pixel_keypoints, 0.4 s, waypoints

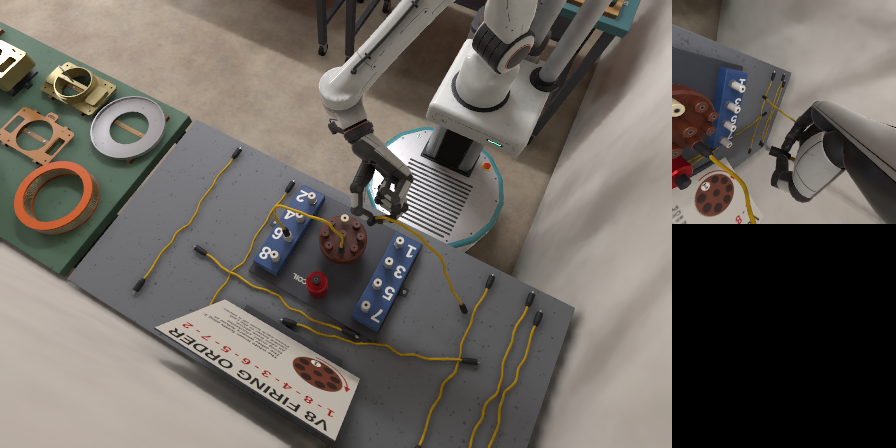R 88 1 914, -19 98 6, 96 17 21, 1, tips 26 50 154, 26 81 156, 9 64 89, -15 62 79, -31 59 72. Base. Camera 1129, -1 -37 -93

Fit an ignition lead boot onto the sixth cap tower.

R506424557503500557509499554t502516493i503486492m500499500r500500500l500500501 B500500500
